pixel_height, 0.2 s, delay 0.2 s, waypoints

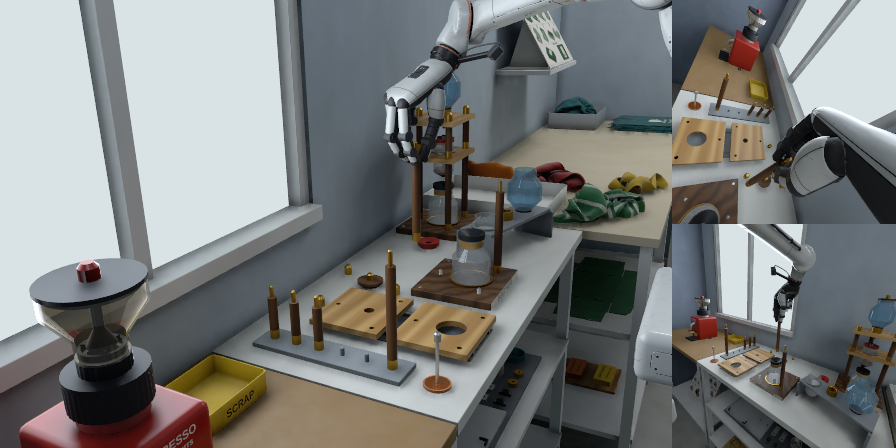R 155 282 1302, -1 100 1, -90 -1 -43, 7, tips 22 51 176, 33 79 178, 8 79 178, -14 60 80, -31 60 73. Base. Camera 593, -1 31 95, 100 5 0

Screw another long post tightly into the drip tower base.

R429161286499469498493t501516495i498491497m500491496r500500500l501499500 B500500500
